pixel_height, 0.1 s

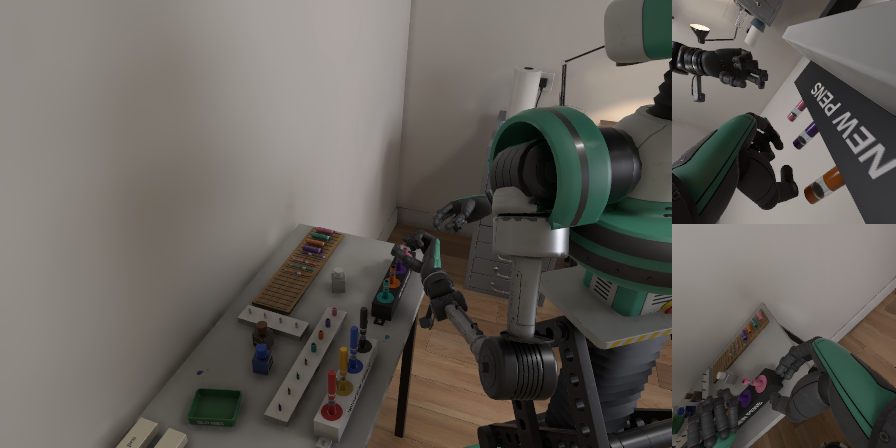R 283 736 1154, -71 30 -64, -51 40 76, 26, tips 15 27 124, 24 67 125, 6 68 125, -10 40 67, -21 39 60. L 152 715 1050, -77 -28 58, -59 -3 -81, 13, tips 17 -28 107, 17 -67 108, 6 -44 74, -10 -40 66, -21 -39 60. Base. Camera 840, 0 54 84, 100 0 0

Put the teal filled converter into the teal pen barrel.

R442224104500500500501t500500500i500500500r500500500l500499499 L397238129500500500501t500500500i500500500m500500500r500500500l500500500 B500500500
